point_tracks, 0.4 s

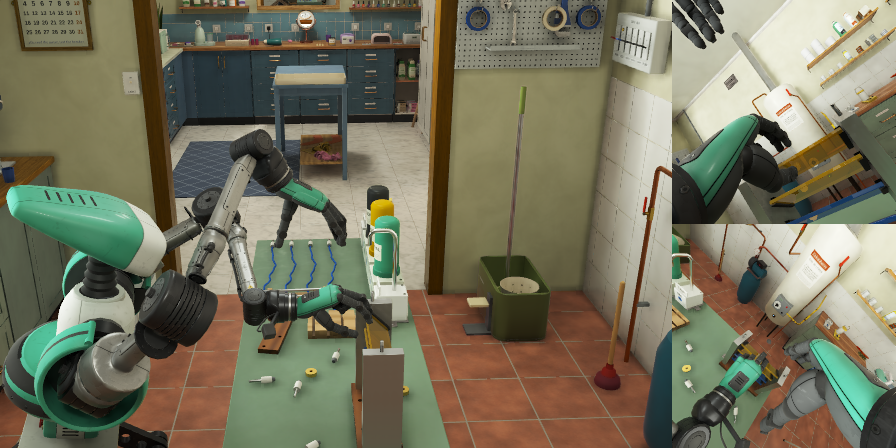R -53 30 1374, 1 93 37, 97 -9 21, 96, tips 15 -12 123, 21 106 124, 4 106 125, -13 107 122, -28 104 102. L 49 210 1479, 78 57 26, -62 74 25, 30, tips 15 -24 125, 24 -69 125, 6 -70 125, -10 -41 60, -22 -40 55. Base. Camera 984, -1 -93 -37
0: (306.7, 179.5, 1.330)
1: (278.3, 241.2, 1.362)
2: (337.0, 235.6, 1.387)
3: (0.015, -0.012, 0.123)
4: (0.021, 0.106, 0.124)
5: (0.004, 0.106, 0.125)
6: (-0.013, 0.107, 0.122)
7: (-0.028, 0.104, 0.102)
10: (313.4, 292.6, 1.448)
11: (351.1, 332.2, 1.486)
12: (366.3, 315.2, 1.473)
13: (0.015, -0.024, 0.125)
14: (0.024, -0.069, 0.125)
15: (0.006, -0.070, 0.125)
16: (-0.010, -0.041, 0.060)
17: (-0.022, -0.040, 0.055)
base: (0.000, 0.000, 0.000)

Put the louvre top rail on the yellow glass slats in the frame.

0: (306.5, 179.2, 1.331)
1: (278.2, 240.9, 1.362)
2: (336.9, 235.3, 1.387)
10: (296.7, 279.9, 1.510)
11: (319.1, 328.4, 1.556)
12: (349.7, 304.1, 1.534)
13: (0.015, -0.004, 0.125)
14: (0.024, -0.089, 0.125)
15: (0.006, -0.089, 0.125)
16: (-0.010, -0.040, 0.066)
17: (-0.021, -0.039, 0.059)
